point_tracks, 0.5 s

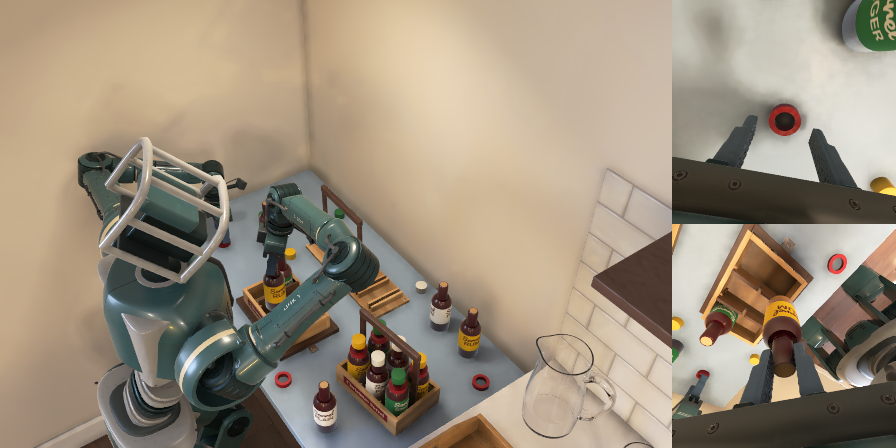R -151 97 1704, -19 74 65, -9 65 -76, 23. L -331 22 2098, 2 75 66, 44 58 -68, 60. Base. Camera 1440, -2 -75 -66
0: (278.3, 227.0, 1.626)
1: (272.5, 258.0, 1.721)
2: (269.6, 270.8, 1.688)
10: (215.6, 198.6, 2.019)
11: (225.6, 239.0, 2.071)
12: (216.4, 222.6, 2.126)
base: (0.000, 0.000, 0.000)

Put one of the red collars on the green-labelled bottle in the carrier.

0: (261.4, 211.3, 1.703)
1: (257.5, 242.1, 1.796)
2: (253.8, 251.2, 1.772)
10: (215.4, 198.7, 2.019)
11: (225.5, 239.1, 2.071)
12: (216.3, 222.6, 2.126)
